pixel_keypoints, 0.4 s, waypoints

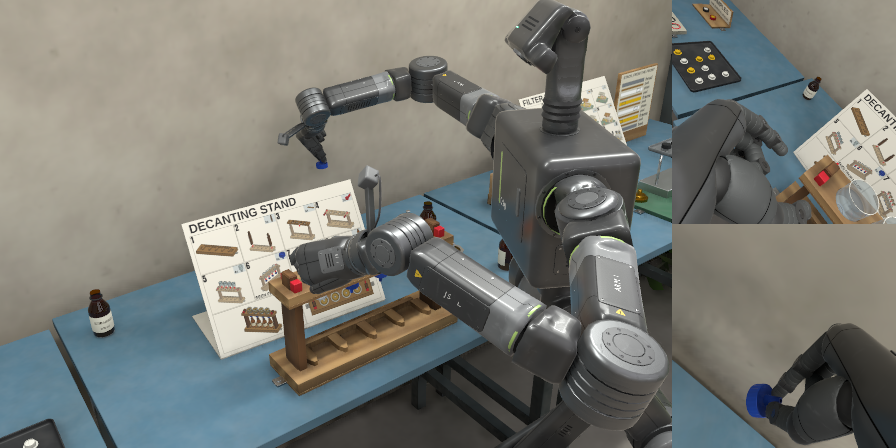R -42 -180 1821, 42 66 62, -55 -36 75, 0, tips 15 36 124, 16 54 126, 6 44 63, -10 42 56, -22 41 52. L -26 55 1099, -3 11 99, 98 -20 5, 30, tips 15 -15 125, 15 -78 126, 7 -44 74, -10 -40 66, -21 -39 60. Base. Camera 910, -4 -89 -45

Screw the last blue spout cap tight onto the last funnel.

R463306460484364460479362460t502512496i503488495m500500500r500500499l500501499 L488551523499523520468536520t500500500i500500500m500500500r500500500l500500500 B500500500
